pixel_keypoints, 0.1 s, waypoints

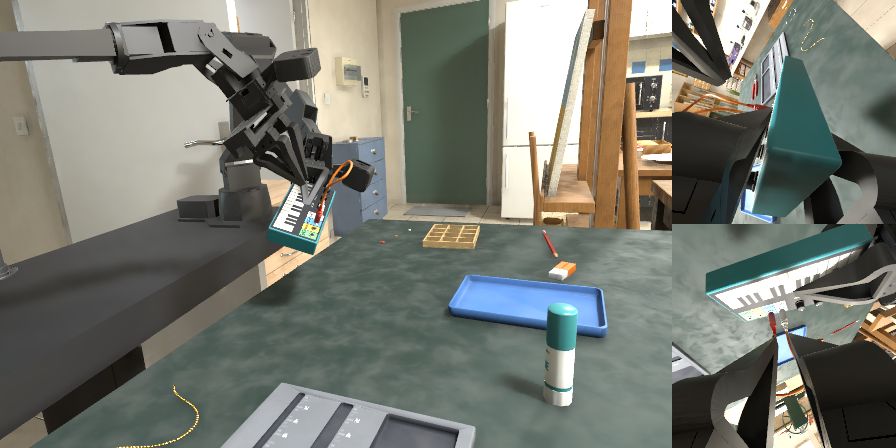R -48 -68 615, 56 74 36, 21 -55 81, 12. L -44 -26 684, 2 63 -78, -23 76 61, 24. Camera 287, -7 -97 -25

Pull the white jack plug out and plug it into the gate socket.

R409317500 L473412500469486495472460504
